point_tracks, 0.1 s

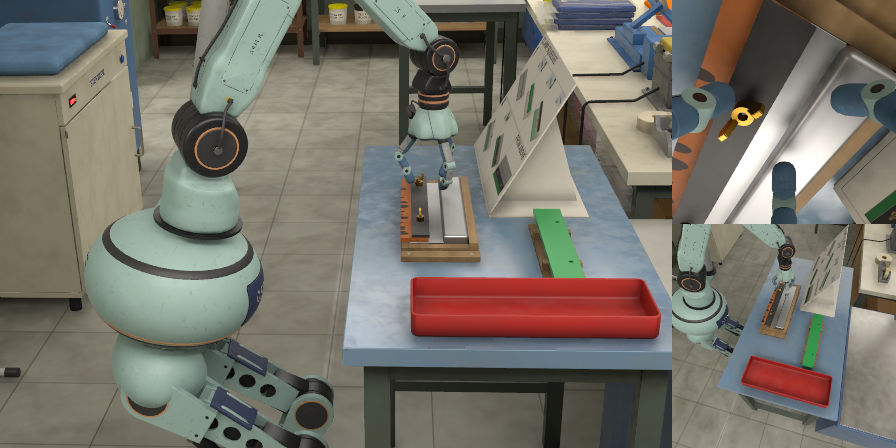R 192 -91 2004, 2 92 39, 99 2 -10, 67, tips 0 -42 144, 35 20 142, -35 20 142. Base. Camera 758, -2 -92 -39
0: (432.2, 119.3, 1.957)
1: (409.6, 177.0, 2.009)
2: (453.4, 177.5, 2.000)
3: (0.000, -0.042, 0.144)
4: (0.035, 0.020, 0.142)
5: (-0.035, 0.020, 0.142)
base: (0.000, 0.000, 0.000)

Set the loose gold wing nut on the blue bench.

0: (430.8, 120.1, 1.955)
1: (413.5, 177.3, 2.008)
2: (446.7, 178.8, 1.996)
3: (0.000, -0.031, 0.134)
4: (0.025, 0.014, 0.133)
5: (-0.025, 0.014, 0.133)
